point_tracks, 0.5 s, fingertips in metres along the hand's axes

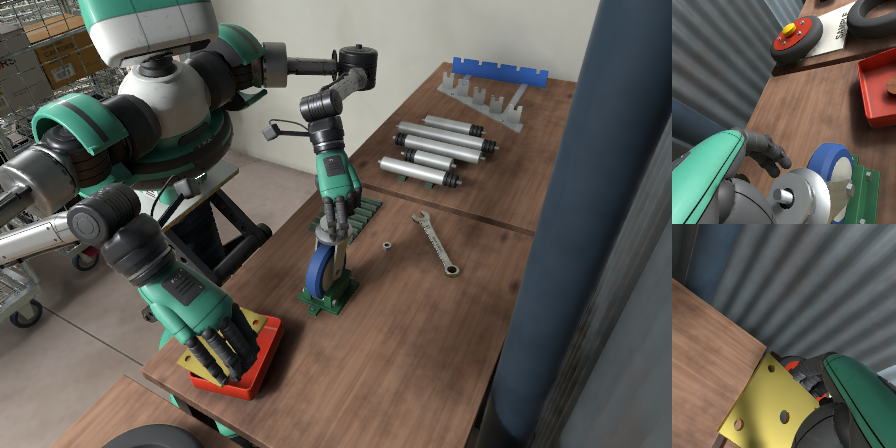R -149 158 629, 6 76 65, 86 30 -42, 69, tips 15 4 124, 21 90 125, 4 86 125, -13 92 122, -28 89 109. L -6 -5 942, 5 76 65, -24 -62 75, 60, tips 15 -9 124, 24 -85 126, 6 -84 125, -10 -40 62, -22 -39 56. Base. Camera 772, -6 -76 -64
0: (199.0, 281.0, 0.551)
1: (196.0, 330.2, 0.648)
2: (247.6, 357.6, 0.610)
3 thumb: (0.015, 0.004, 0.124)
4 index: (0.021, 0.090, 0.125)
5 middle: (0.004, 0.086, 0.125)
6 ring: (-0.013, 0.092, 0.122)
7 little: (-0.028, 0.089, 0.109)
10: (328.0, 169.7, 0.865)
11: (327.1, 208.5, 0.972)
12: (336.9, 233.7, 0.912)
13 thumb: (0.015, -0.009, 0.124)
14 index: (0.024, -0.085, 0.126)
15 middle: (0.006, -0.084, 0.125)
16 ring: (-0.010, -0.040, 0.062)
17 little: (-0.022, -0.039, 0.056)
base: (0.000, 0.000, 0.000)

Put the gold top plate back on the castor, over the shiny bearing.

0: (234.1, 245.6, 0.608)
1: (226.0, 298.8, 0.698)
2: (266.7, 319.1, 0.668)
3 thumb: (0.016, 0.029, 0.122)
4 index: (0.021, 0.076, 0.126)
5 middle: (0.004, 0.085, 0.125)
6 ring: (-0.013, 0.088, 0.122)
7 little: (-0.027, 0.091, 0.108)
10: (335.5, 147.5, 0.850)
11: (333.8, 189.5, 0.957)
12: (344.2, 213.8, 0.897)
16 ring: (-0.010, -0.040, 0.066)
17 little: (-0.022, -0.039, 0.060)
